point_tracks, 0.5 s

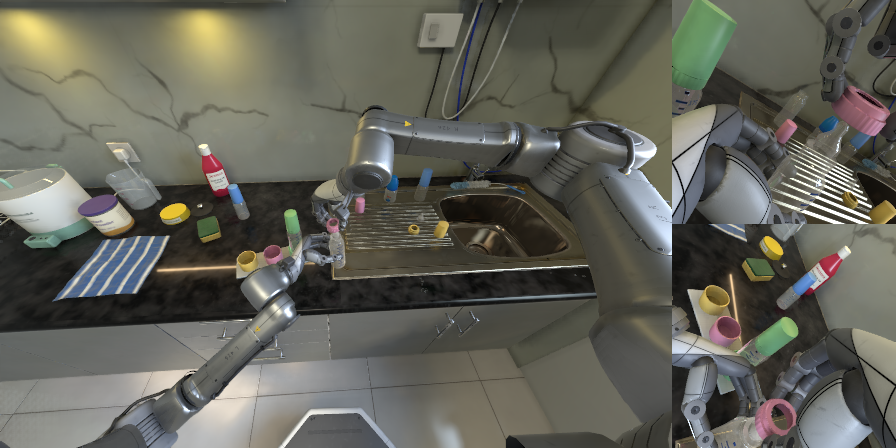R -7 -2 575, 15 64 75, -78 -39 49, 30, tips 15 27 134, 26 73 135, 7 72 135, -11 47 60. L 2 73 653, 93 7 37, 23 68 -69, 33, tips 15 -26 133, 25 -75 135, 7 -77 134, -11 -75 131. Camera 1467, 0 -71 -70
0: (323.5, 186.3, 0.485)
1: (340.1, 225.9, 0.563)
2: (325.1, 218.5, 0.588)
3: (0.015, 0.027, 0.134)
4: (0.026, 0.073, 0.135)
5: (0.007, 0.072, 0.135)
6: (-0.011, 0.047, 0.060)
10: (294.7, 247.0, 0.608)
11: (337.8, 255.3, 0.635)
12: (333.5, 241.4, 0.672)
13: (0.015, -0.026, 0.133)
14: (0.025, -0.075, 0.135)
15: (0.007, -0.077, 0.134)
16: (-0.011, -0.075, 0.131)

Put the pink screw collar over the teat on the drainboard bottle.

0: (324.6, 194.7, 0.501)
1: (338.3, 231.0, 0.582)
2: (328.1, 225.8, 0.599)
3: (0.019, 0.069, 0.116)
4: (0.023, 0.052, 0.128)
5: (0.005, 0.052, 0.126)
10: (294.8, 247.0, 0.608)
11: (337.2, 253.3, 0.640)
12: (334.2, 243.2, 0.666)
13: (0.016, -0.066, 0.117)
14: (0.023, -0.050, 0.127)
15: (0.007, -0.066, 0.131)
16: (-0.011, -0.069, 0.130)
